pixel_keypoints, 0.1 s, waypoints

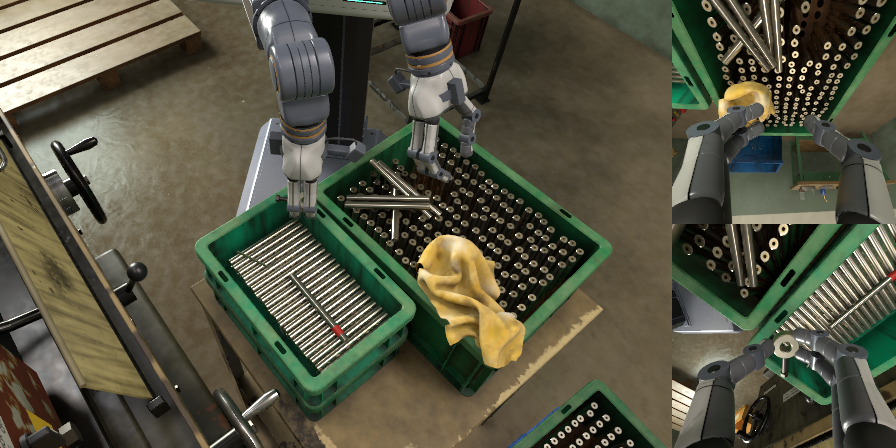R -46 -40 820, -3 56 82, -7 82 -57, 19, tips 0 -18 144, 12 18 146, -12 18 146. L 170 -95 785, 30 75 59, 73 -58 36, 44, tips 0 31 145, 12 -30 146, -12 -30 146. Camera 1617, 3 -57 -82

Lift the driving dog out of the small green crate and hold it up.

R467375504471447499467465509t500527486i500478490m500477490 L598292501629383501599420501t500500500i500500500m500500500
